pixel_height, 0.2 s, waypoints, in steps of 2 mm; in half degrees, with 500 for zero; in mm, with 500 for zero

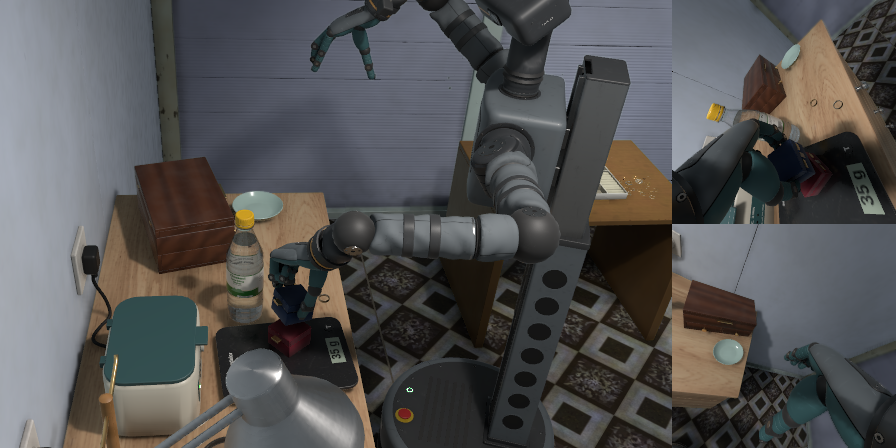R 54 607 1435, 0 100 0, -97 0 23, 96, tips 15 -12 123, 21 106 124, 4 106 125, -13 107 122, -28 104 102. L -19 808 943, -22 97 -13, 51 0 -86, 47, tips 15 -14 124, 24 -76 125, 7 -76 125, -10 -42 56, -22 -41 51. Camera 1712, 4 57 82, 100 -6 0

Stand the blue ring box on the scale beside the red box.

R342068552500500500500 L275315453499494500485t501485498i499507499m500507498r500500500l500500500
